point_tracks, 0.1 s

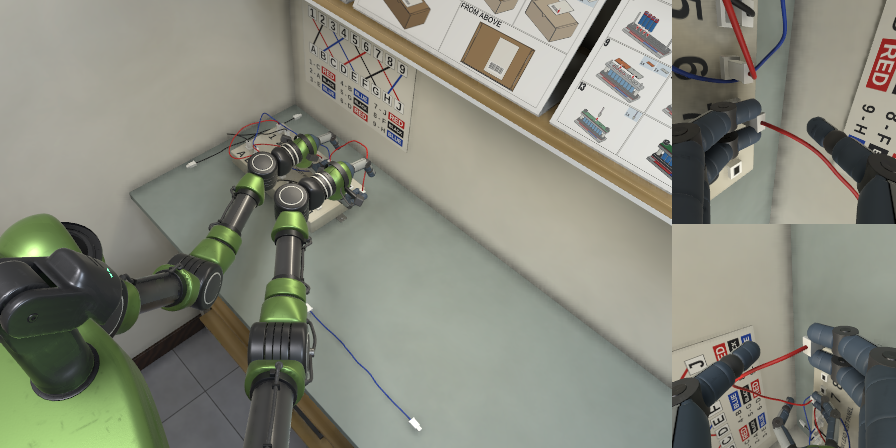R 66 -94 1421, 57 1 82, -45 84 30, 38, tips 0 -28 146, 12 27 147, -12 27 147. L -11 -184 1626, 60 1 80, 45 -83 -33, 36, tips 0 27 146, 12 -26 147, -12 -26 147. Base. Camera 1218, 0 -65 -76
0: (334.2, 179.5, 1.322)
1: (369.2, 172.0, 1.412)
2: (357.7, 193.4, 1.429)
3: (0.000, -0.028, 0.146)
4: (0.012, 0.027, 0.147)
5: (-0.012, 0.027, 0.147)
10: (301.8, 149.7, 1.530)
11: (335.5, 145.2, 1.616)
12: (326.0, 163.5, 1.635)
13: (0.000, 0.027, 0.146)
14: (0.012, -0.026, 0.147)
15: (-0.012, -0.026, 0.147)
base: (0.000, 0.000, 0.000)

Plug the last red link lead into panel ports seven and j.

0: (334.2, 179.5, 1.322)
1: (369.1, 172.1, 1.412)
2: (357.7, 193.3, 1.429)
4: (0.012, 0.026, 0.146)
5: (-0.012, 0.028, 0.147)
10: (302.0, 150.7, 1.532)
11: (335.6, 146.2, 1.619)
12: (326.2, 164.5, 1.637)
13: (0.000, 0.028, 0.146)
14: (0.012, -0.027, 0.147)
15: (-0.012, -0.024, 0.147)
